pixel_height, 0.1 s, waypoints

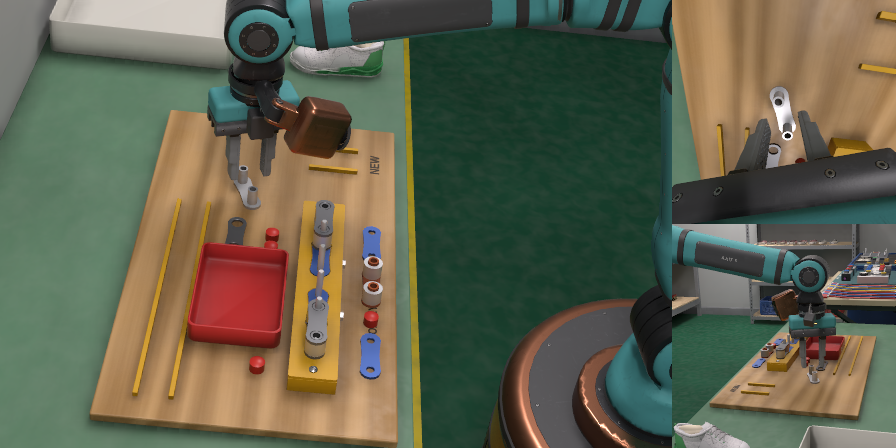R -25 912 1219, 0 100 0, 94 0 33, 34. Camera 972, 6 63 77, 99 -10 0

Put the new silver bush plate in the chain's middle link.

R247185029500500500500
